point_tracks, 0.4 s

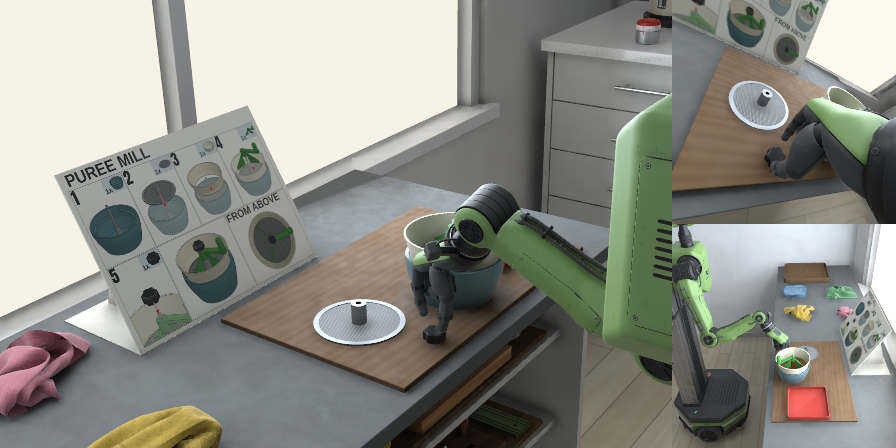R 144 136 1461, 1 92 38, -43 -34 84, 24, tips 16 20 124, 16 73 125, 7 44 67, -10 41 60. Base. Camera 764, -5 -92 -40
0: (434.1, 240.3, 1.415)
1: (439.3, 320.5, 1.443)
2: (424.4, 308.2, 1.479)
3: (0.016, 0.020, 0.124)
4: (0.016, 0.073, 0.125)
5: (0.007, 0.044, 0.067)
6: (-0.010, 0.041, 0.060)
base: (0.000, 0.000, 0.000)

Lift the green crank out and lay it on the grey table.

0: (433.9, 236.3, 1.413)
1: (439.2, 316.9, 1.440)
2: (424.3, 304.5, 1.477)
3: (0.016, 0.019, 0.124)
4: (0.015, 0.074, 0.125)
5: (0.006, 0.043, 0.074)
6: (-0.010, 0.040, 0.066)
